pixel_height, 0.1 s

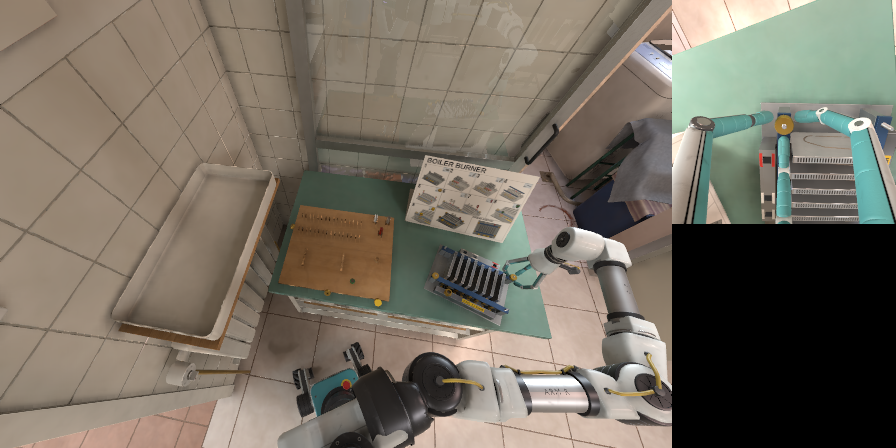R 665 928 308, 0 100 0, -84 0 -54, 32, tips 0 -22 200, 19 11 200, -19 11 200. Base. Camera 993, -1 86 50, 100 1 0

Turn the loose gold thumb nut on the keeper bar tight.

R513276065500500500490t500504500i495497500m505498500 B500500500
